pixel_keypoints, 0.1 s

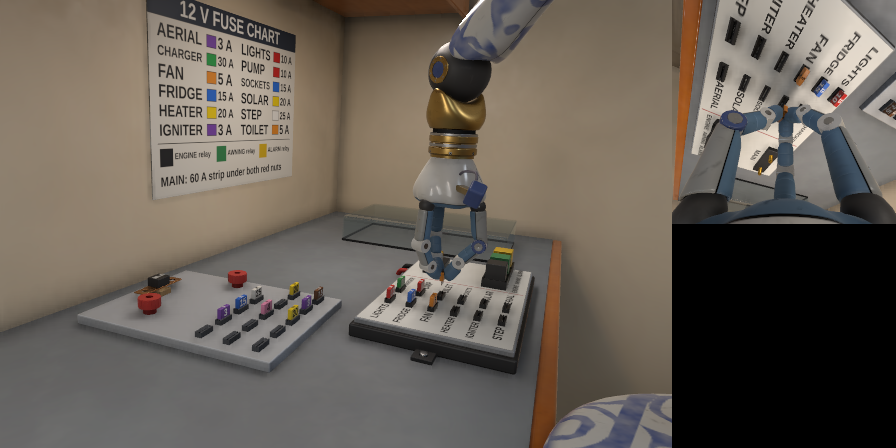R 140 60 656, -4 98 21, -91 -12 40, 0, tips 0 -9 145, 5 5 144, -4 5 144. Base. Camera 254, 5 -98 -21

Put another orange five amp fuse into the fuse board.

R611441504626580491580570517t500530477i467479465m533479464 B500500500
